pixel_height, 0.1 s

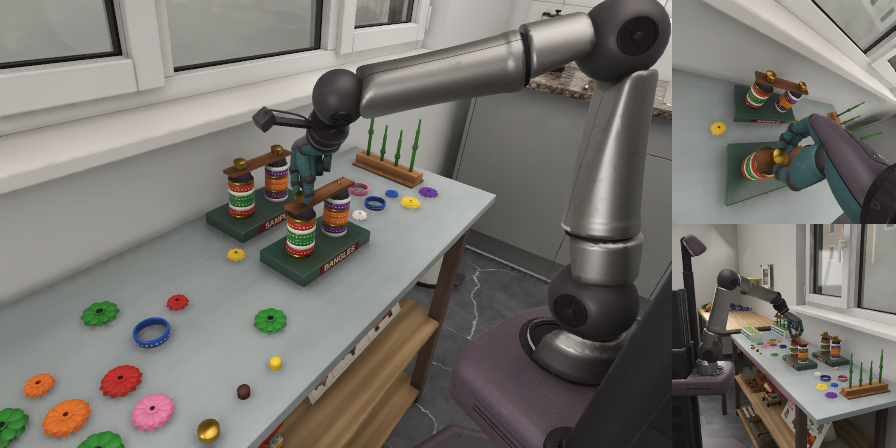R -30 375 702, 0 100 -1, -29 1 96, 20, tips 13 28 124, 24 64 125, 6 62 125, -10 42 56, -22 42 51. Base. Camera 536, 4 53 85, 100 -8 0

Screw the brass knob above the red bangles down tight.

R301192162501564499485t506518495i499492498m500493497r500500500l500500500 B500500500
